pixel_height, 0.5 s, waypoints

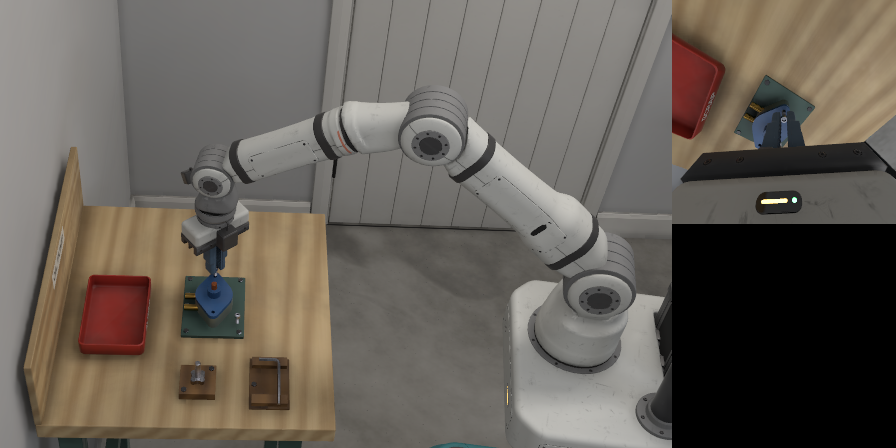R -93 1355 1253, 0 100 1, 76 -1 65, 8. Camera 1427, 6 70 71, 100 -9 0

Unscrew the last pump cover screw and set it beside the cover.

R236265070500571500492
